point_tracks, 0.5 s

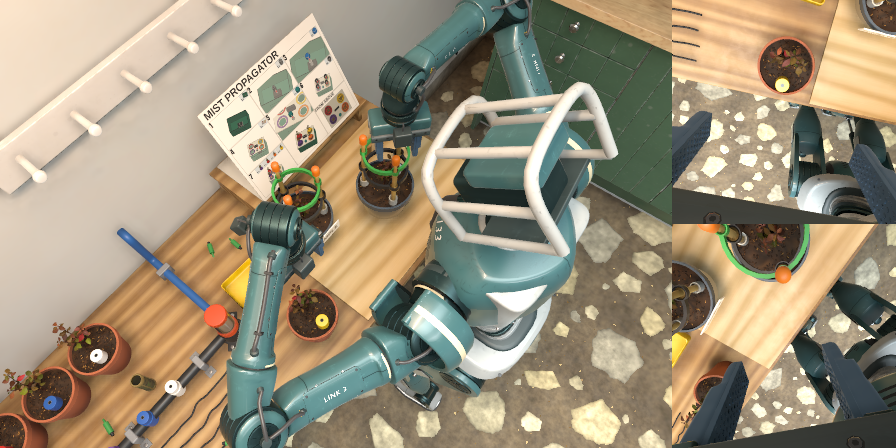R 125 -147 990, 8 44 89, 99 -15 -1, 60. L -72 91 892, 7 43 90, 64 -71 29, 110. Base. Camera 1258, -7 -43 -90
0: (398.6, 112.9, 0.883)
1: (376.7, 153.6, 0.991)
2: (415.5, 147.8, 0.990)
10: (285.0, 247.2, 0.784)
11: (318.6, 246.8, 0.911)
12: (271.7, 299.4, 0.873)
base: (0.000, 0.000, 0.000)

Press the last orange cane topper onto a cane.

0: (398.9, 113.4, 0.876)
1: (376.6, 154.0, 0.984)
2: (415.7, 148.2, 0.983)
10: (285.1, 246.8, 0.784)
11: (318.6, 246.5, 0.911)
12: (271.7, 299.0, 0.873)
